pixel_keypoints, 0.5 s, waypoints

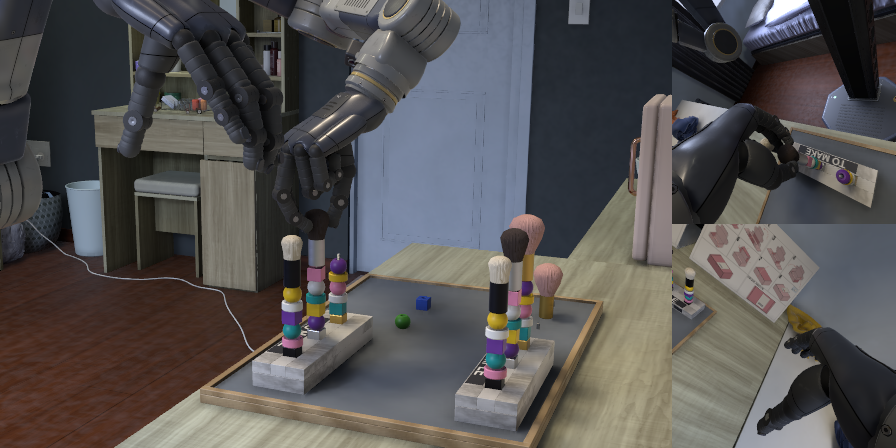R -102 -57 708, -1 98 22, 92 9 -37, 96, tips 15 -12 123, 21 106 124, 4 106 125, -13 107 122, -28 104 102. L -22 -8 1040, 0 98 22, 92 -8 38, 19, tips 15 -29 124, 23 -63 125, 6 -62 125, -11 -42 56, -22 -42 51. Base. Camera 1198, 1 -98 -22

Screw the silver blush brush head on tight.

R357139499295376500432390499 L479320499490487491468486507t499486496i499506498m500508497r500500500l501501500 B500500500
